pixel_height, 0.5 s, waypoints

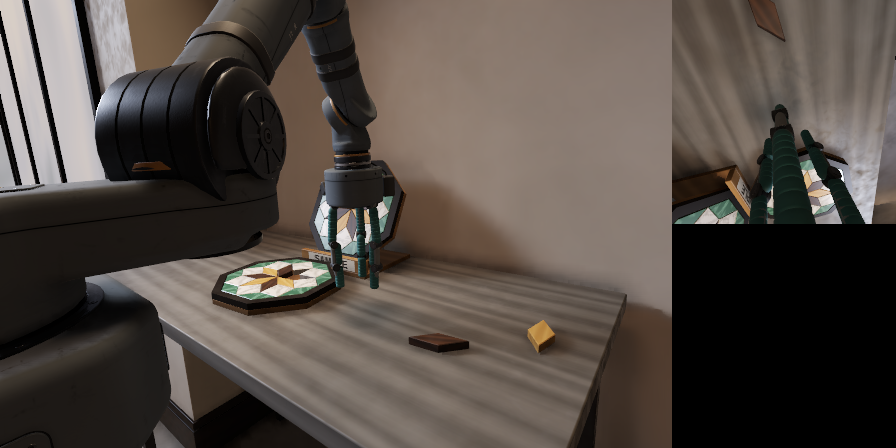R 26 239 651, 0 100 1, -25 1 -97, 56. Base. Camera 317, -1 21 98, 100 6 0

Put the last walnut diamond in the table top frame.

R431311057499502500500 B500500500
